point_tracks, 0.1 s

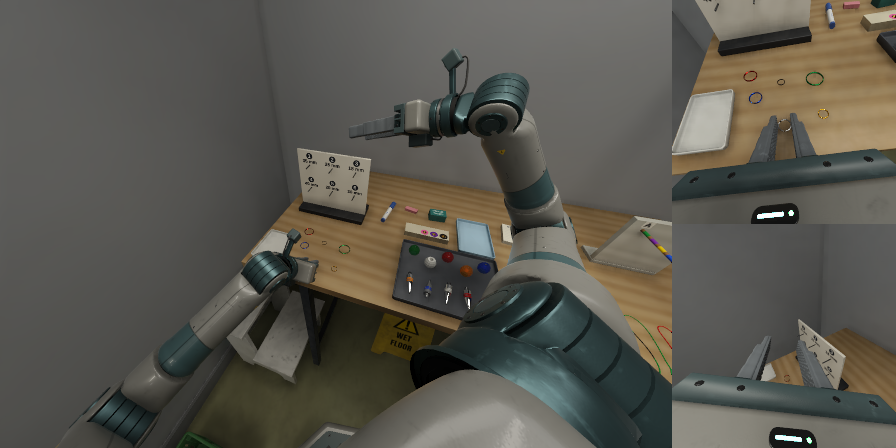R 62 -212 522, -72 -13 68, 69 -20 69, 48. L -81 122 707, 24 9 97, 94 22 -25, 24. Camera 572, 0 -76 -65
0: (410.4, 122.8, 0.440)
1: (352.1, 130.7, 0.498)
2: (370.1, 133.3, 0.546)
10: (293.3, 265.2, 0.591)
11: (315.7, 263.4, 0.701)
12: (303.1, 259.8, 0.712)

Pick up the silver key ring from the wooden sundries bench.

0: (410.3, 122.8, 0.441)
1: (352.2, 130.8, 0.499)
2: (370.1, 133.3, 0.546)
10: (293.6, 265.3, 0.593)
11: (314.4, 263.5, 0.705)
12: (304.7, 260.7, 0.714)
